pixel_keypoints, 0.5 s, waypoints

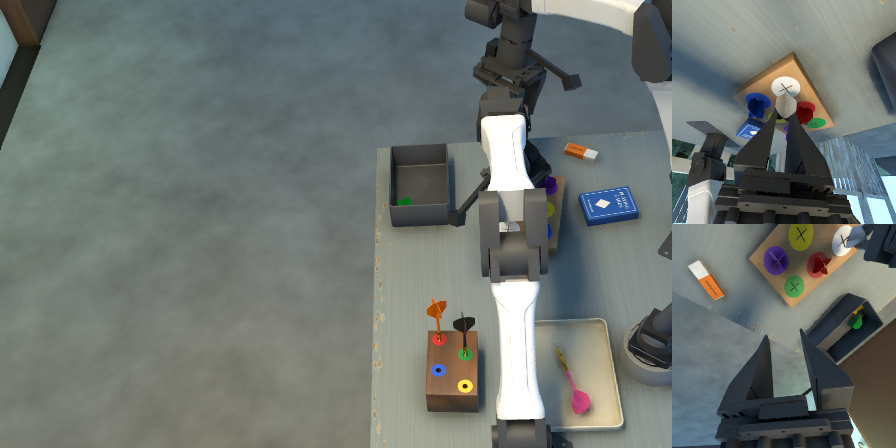R 341 -201 1679, -3 74 67, -68 47 -56, 40. L 303 -23 1634, 41 46 79, -50 -61 61, 17. Camera 1323, -13 -65 -75

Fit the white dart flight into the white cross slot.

R697249500695324500676344500 L651437504665478503676494505
